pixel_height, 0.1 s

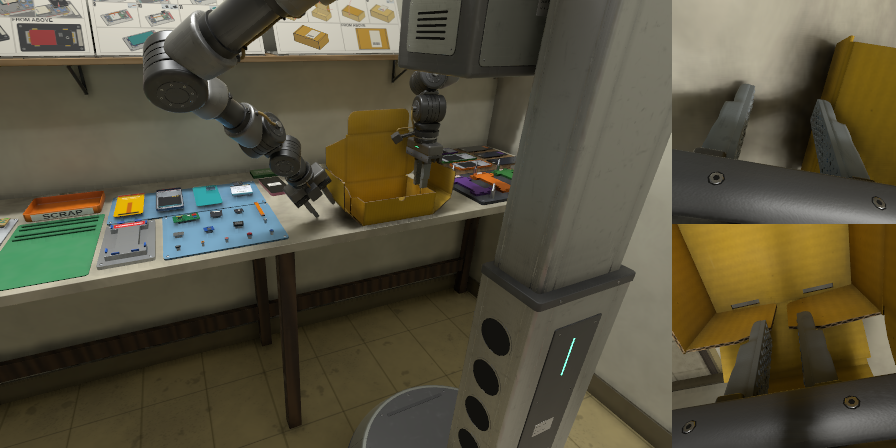R 249 390 1083, 0 100 0, -38 0 92, 22. L -31 424 980, 40 80 45, 77 -56 32, 45. Base. Camera 463, 0 44 90, 100 -1 0

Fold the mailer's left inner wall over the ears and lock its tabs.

R420184064499500499502 L328201046504497501510 B500500500
